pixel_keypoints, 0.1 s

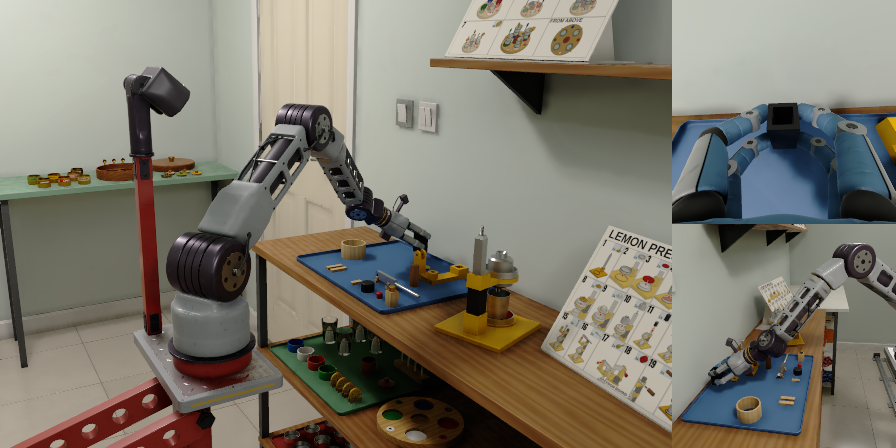R 251 46 1970, 74 41 53, 47 24 -85, 25, tips 19 -21 146, 18 20 146, -18 20 146, -18 -21 146. Base. Camera 1449, 1 -96 -26

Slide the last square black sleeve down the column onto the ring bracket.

R556484480584509474588513479t500515494i500478491m500478491r500523490 B500500500
